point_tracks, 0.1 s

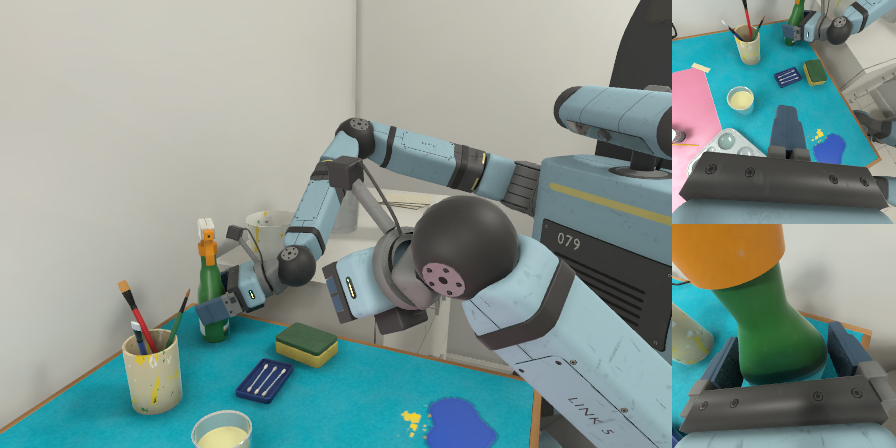R -236 141 916, -93 36 -4, -16 -31 94, 94. L 8 71 508, -50 31 81, 80 -18 57, 0. Camera 491, 0 -95 -31
0: (267.8, 275.5, 0.920)
1: (204.1, 314.1, 0.862)
2: (209.3, 286.0, 0.969)
10: (417.1, 263.6, 0.411)
11: (350.6, 289.7, 0.514)
12: (335.1, 294.8, 0.502)

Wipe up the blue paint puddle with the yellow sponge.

0: (267.9, 275.5, 0.920)
1: (204.2, 314.0, 0.862)
2: (209.3, 285.9, 0.969)
10: (479.6, 276.2, 0.382)
11: (396.5, 300.8, 0.485)
12: (381.0, 306.6, 0.474)
